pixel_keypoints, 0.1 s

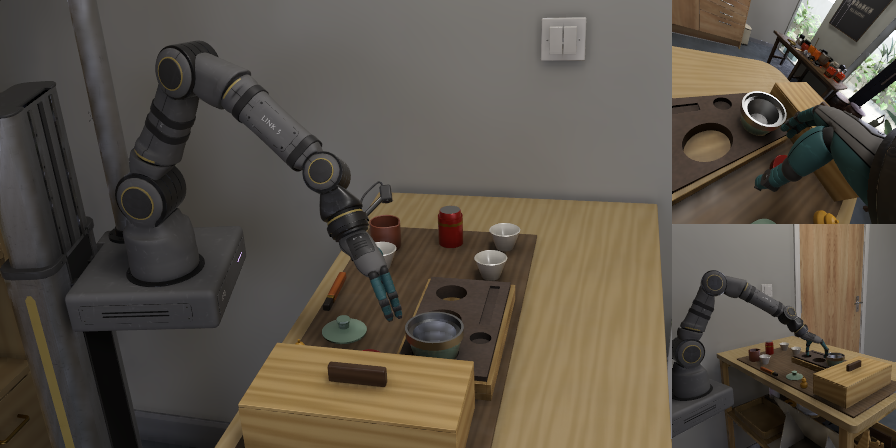R 80 117 1304, 34 84 42, 18 38 -91, 68, tips 12 -3 105, 18 78 106, 4 76 105. Base. Camera 767, -8 -90 -42

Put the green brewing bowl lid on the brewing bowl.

R490516542513592536522625547t500506500i500489500m500493500 B500500500
